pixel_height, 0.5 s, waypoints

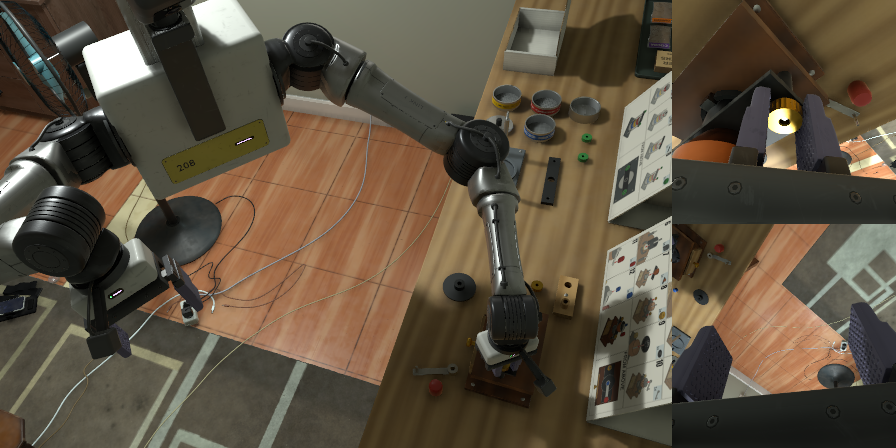R -311 615 361, 25 96 -9, -87 18 -45, 94. L 169 1066 479, 0 100 0, -96 0 -29, 24. Camera 1202, -11 78 62, 99 14 0

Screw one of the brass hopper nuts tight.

R156317587 L503361136500504500515
